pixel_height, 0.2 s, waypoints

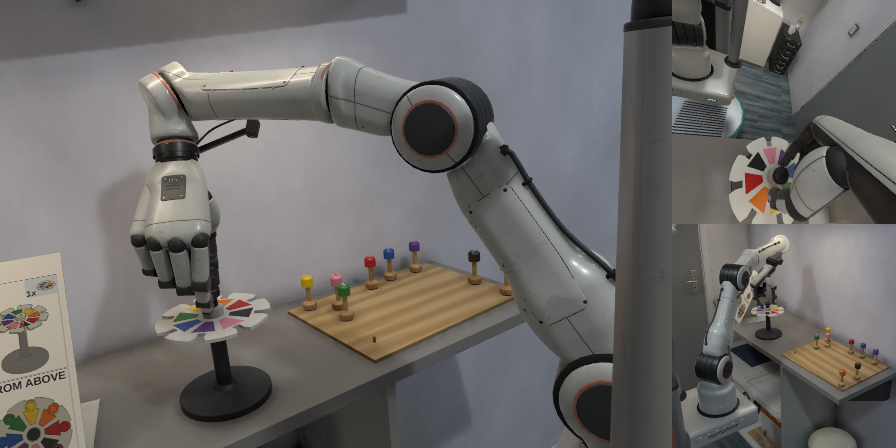R -219 288 775, 0 97 25, 4 25 -97, 24, tips 21 35 177, 21 98 178, 9 62 105, -14 57 94, -30 55 85. Base. Camera 469, -2 26 97, 100 10 0

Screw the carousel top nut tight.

R208289181500500500498t500502500i500498500m500500500r500500499l500500500 B500500500
